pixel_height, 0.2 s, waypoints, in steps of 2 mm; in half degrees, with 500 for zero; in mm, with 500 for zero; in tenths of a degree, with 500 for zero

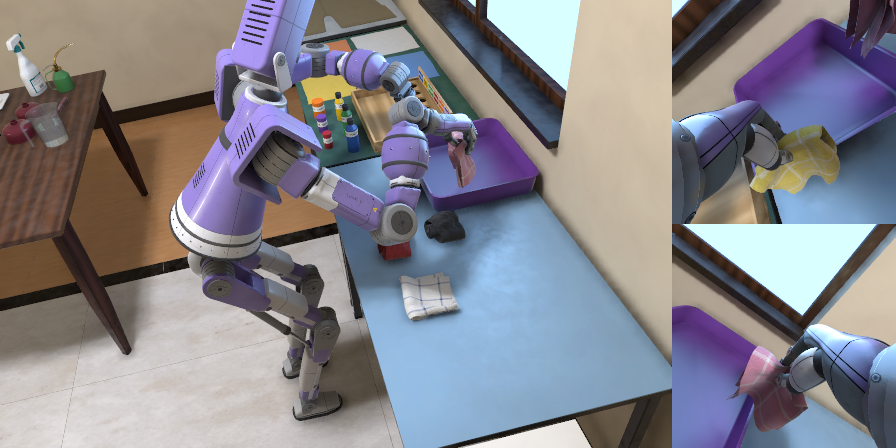R 230 898 1285, 30 95 6, 93 -31 20, 0, tips 16 42 123, 21 55 127, 4 52 124, -13 47 122. L 117 1001 1500, -27 96 -6, -94 -28 -19, 0, tips 15 -41 124, 21 -55 126, 4 -56 125, -13 -50 122. Base. Camera 1876, -9 66 75, 99 13 0

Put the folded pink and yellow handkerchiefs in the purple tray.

R462146489500499501500t500509497i499489496m501499499r500500500 L419139435500499503500t501490496i499507497m500502499r500499500 B500500500
